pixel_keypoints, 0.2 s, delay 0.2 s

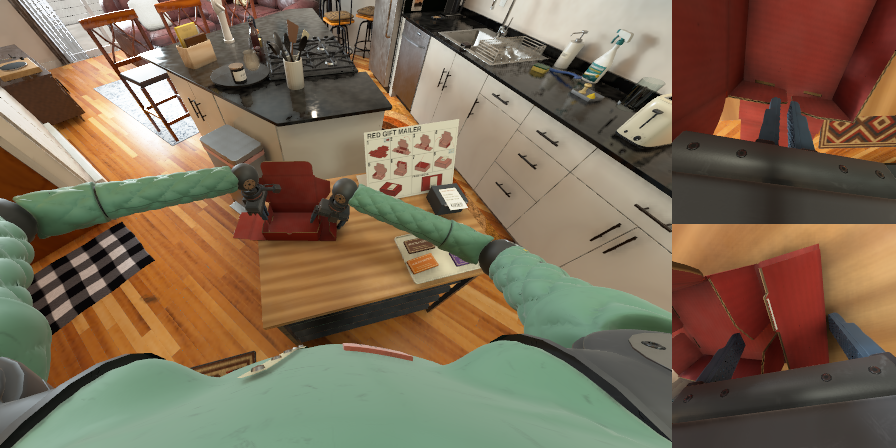R -41 -4 914, -35 50 79, 94 22 27, 105. L -283 -34 897, 6 56 82, -2 83 -56, 11. Base. Head -3 54. Camera 778, 0 -58 -82

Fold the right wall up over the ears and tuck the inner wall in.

R496472502472492502501502501 L420461517429496510431484517 B500500500 E501499
